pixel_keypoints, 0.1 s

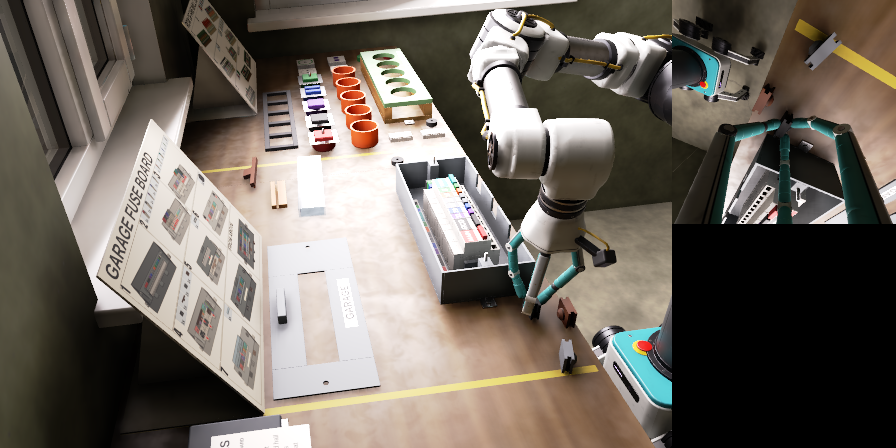R 303 116 940, 5 70 71, -100 8 -2, 17, tips 0 -12 201, 14 9 200, -14 9 200. Base. Camera 666, -6 -83 -56

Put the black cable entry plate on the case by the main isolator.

R709533500700610500687612500t500511496i500491499m500491498 B500500500
